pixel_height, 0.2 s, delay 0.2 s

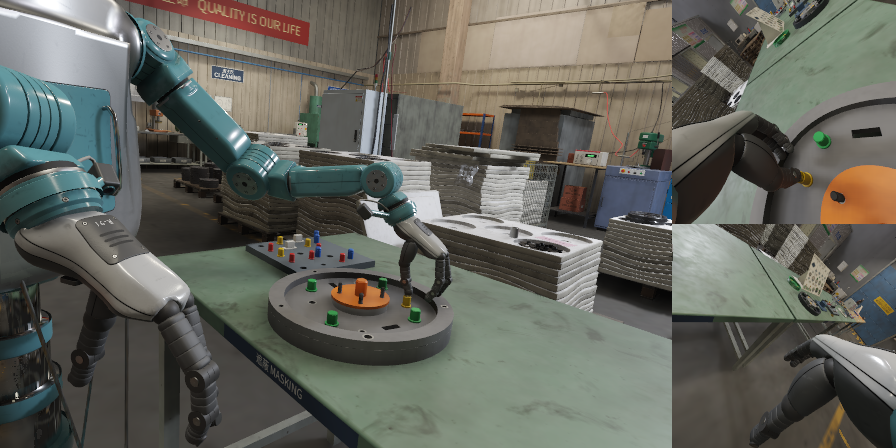R -130 206 288, 0 100 0, 94 0 -34, 96, tips 15 -12 123, 21 106 124, 4 106 125. L 182 280 759, -2 100 1, -92 -2 38, 24, tips 15 -28 125, 24 -67 125, 7 -67 125. Base. Camera 342, 2 21 98, 100 -9 0

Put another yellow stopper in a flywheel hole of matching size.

R139390137 L406274083500499498501t500500499i500500500m500499500 B500500500
